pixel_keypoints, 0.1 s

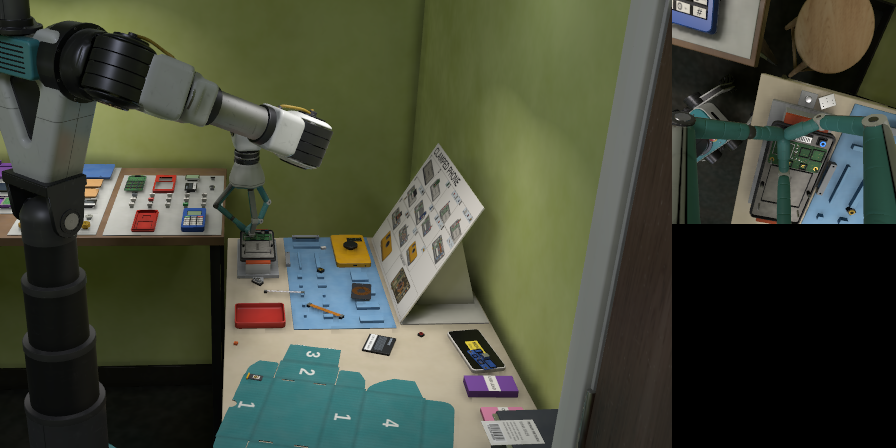R -219 37 2058, -4 92 40, 99 10 -13, 0, tips 0 -6 168, 6 3 168, -5 3 168. Base. Camera 1677, 4 -92 -39

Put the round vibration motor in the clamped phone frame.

R411454500t500502499i498499500m503498499 B500500500
